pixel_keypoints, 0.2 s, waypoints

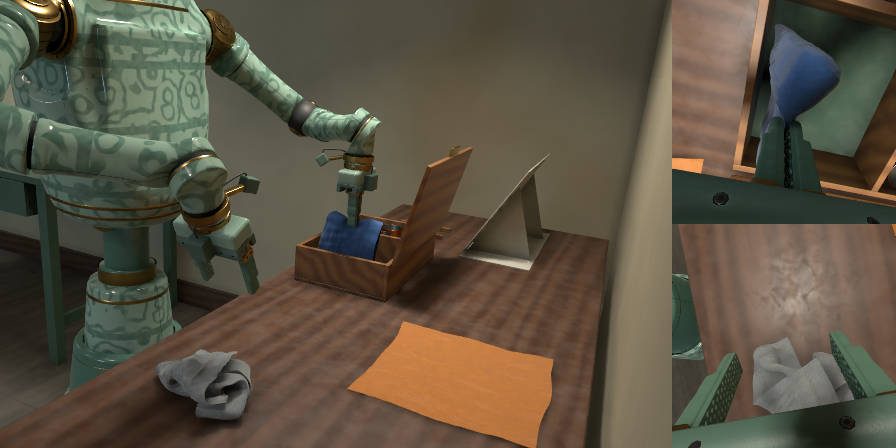R -169 86 918, 12 76 63, 89 20 -41, 78. L 40 -8 1326, -7 96 26, 44 -21 88, 3. Base. Camera 516, 7 -96 -28

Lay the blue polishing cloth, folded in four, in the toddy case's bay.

R374493500 L523424510519500507516502512 B500500500
